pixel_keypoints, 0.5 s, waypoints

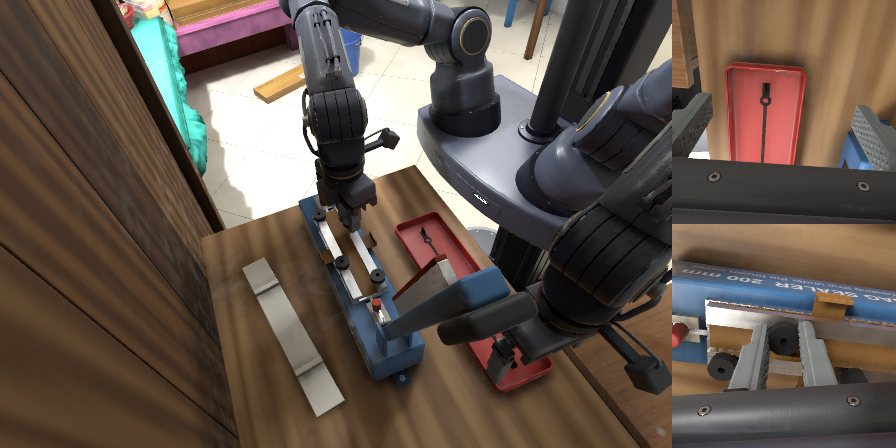R 24 -7 729, 10 64 76, 55 60 -58, 22. L 259 170 523, 10 64 76, -93 33 -15, 110. Base. Camera 666, -10 -64 -76

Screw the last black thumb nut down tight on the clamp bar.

R508426508508489504518505511 L728628501654722500739666501 B500500500
